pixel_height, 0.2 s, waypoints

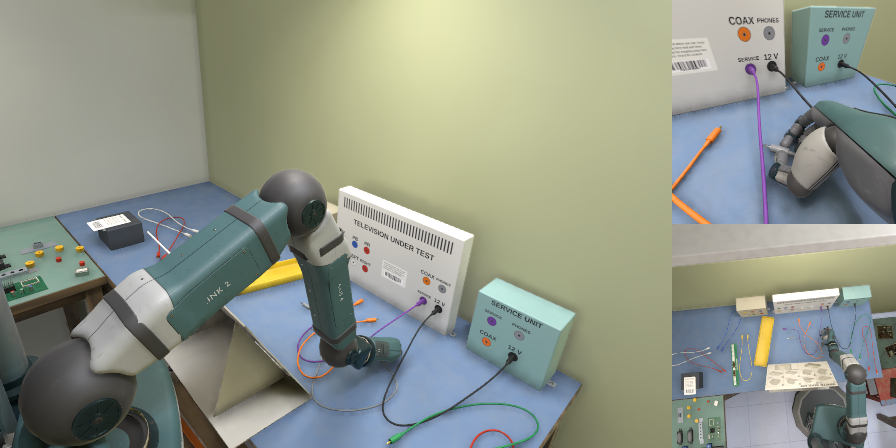R 142 723 809, -3 74 67, 100 0 4, 0, tips 18 35 106, 19 55 108, 6 43 68. Base. Camera 720, 2 43 90, 100 -5 0

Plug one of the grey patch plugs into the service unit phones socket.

R378350000500499500500t501511495i502489494m500500497 B500500500
